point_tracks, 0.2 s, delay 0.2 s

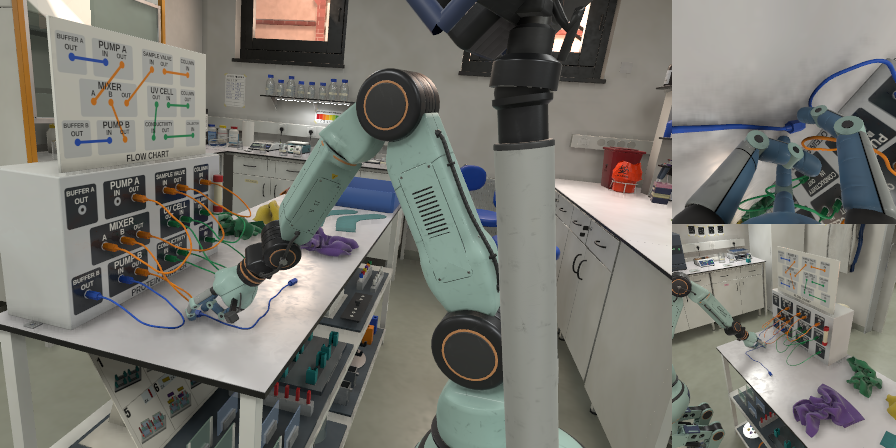R -281 195 935, -70 61 37, -65 -76 4, 38, tips 0 29 103, 23 13 146, -23 13 147. Base. Camera 455, 8 -96 -25
0: (237.9, 282.5, 0.891)
1: (212.1, 324.7, 0.934)
2: (194.6, 303.8, 0.936)
3: (0.000, 0.029, 0.103)
4: (0.023, 0.013, 0.146)
5: (-0.023, 0.013, 0.147)
base: (0.000, 0.000, 0.000)

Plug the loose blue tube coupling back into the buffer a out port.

0: (236.4, 283.5, 0.890)
1: (210.8, 325.4, 0.934)
2: (193.7, 304.5, 0.937)
3: (0.000, 0.028, 0.102)
